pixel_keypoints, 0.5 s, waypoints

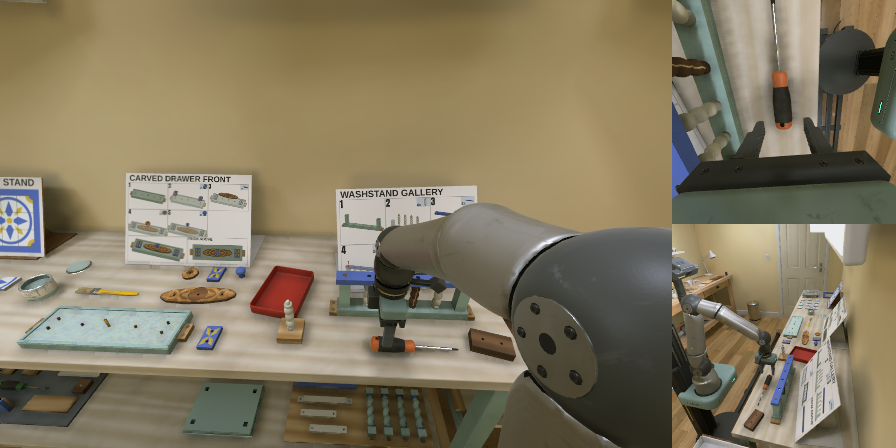R 110 232 603, 0 86 52, -4 51 -86, 55. Camera 584, 0 -86 -52

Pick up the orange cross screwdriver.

R551624556
